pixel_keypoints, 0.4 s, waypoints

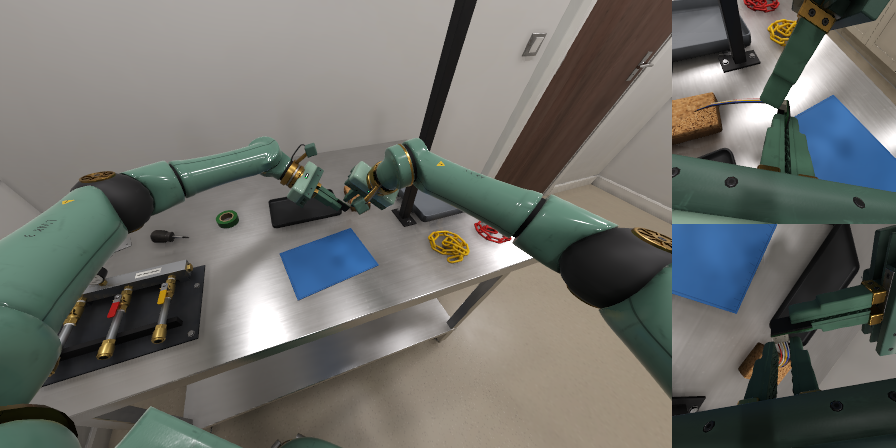R 41 -64 590, -42 21 88, -82 -52 -26, 14. L 2 -52 595, 81 52 28, -26 74 -62, 2. Camera 1282, 0 -71 -70

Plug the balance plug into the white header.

R541437501519466500511458504 L461431499499473502501467494
